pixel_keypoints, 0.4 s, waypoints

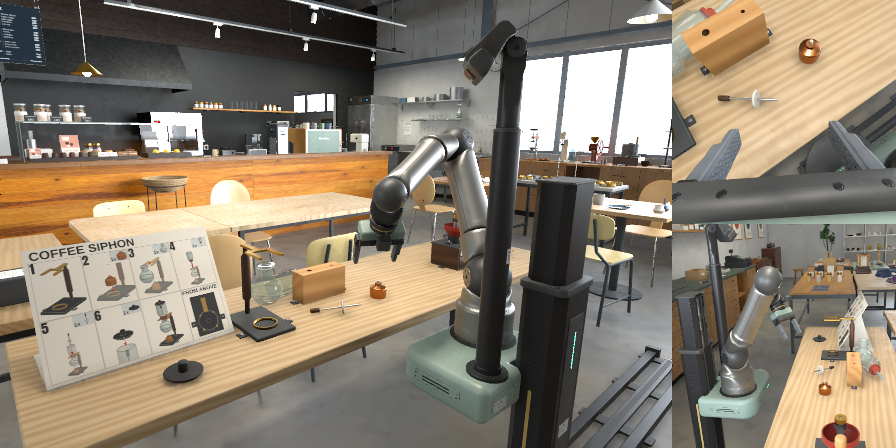R 102 87 1150, -9 69 72, 99 -4 16, 92. Base. Camera 525, 1 -98 -21

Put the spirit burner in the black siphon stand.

R536529622523563633555565603 B500500500
